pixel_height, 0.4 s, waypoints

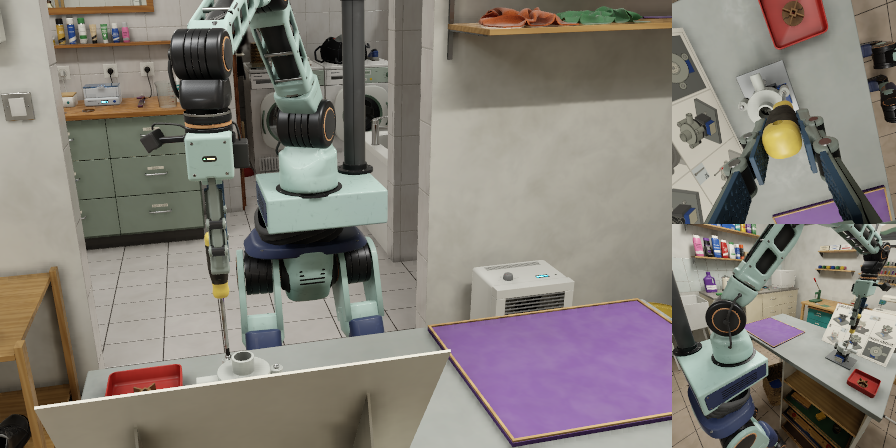R -175 360 889, 0 100 0, -14 0 99, 31. Base. Camera 636, -1 34 94, 100 2 0

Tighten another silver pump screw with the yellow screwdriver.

R219255273501599500469 B500500500
